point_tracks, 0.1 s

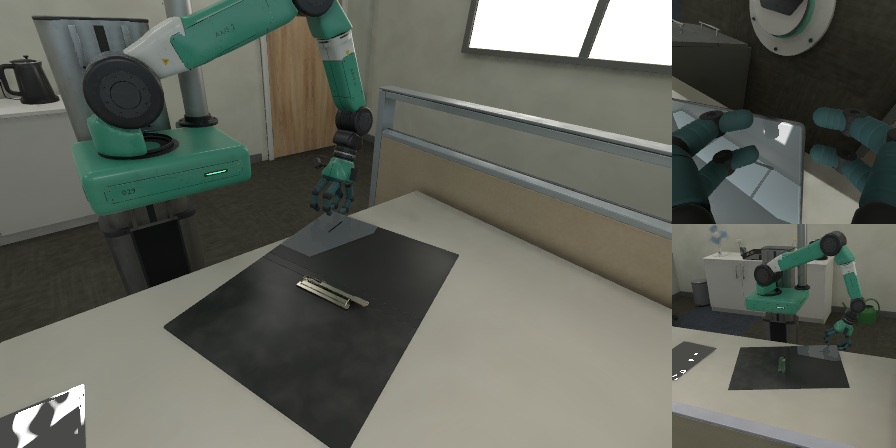R -20 -26 905, -26 95 16, 48 -1 88, 48, tips 18 -32 130, 18 32 131, -18 31 130, -18 -31 130. Camera 447, 3 -86 -52
0: (339.5, 169.4, 0.886)
1: (321.0, 213.1, 0.875)
2: (333.8, 213.4, 0.935)
3: (0.018, -0.032, 0.130)
4: (0.018, 0.032, 0.131)
5: (-0.018, 0.031, 0.130)
6: (-0.018, -0.031, 0.130)

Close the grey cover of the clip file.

0: (335.2, 173.8, 0.875)
1: (316.6, 218.2, 0.865)
2: (329.8, 218.1, 0.924)
4: (0.018, 0.033, 0.130)
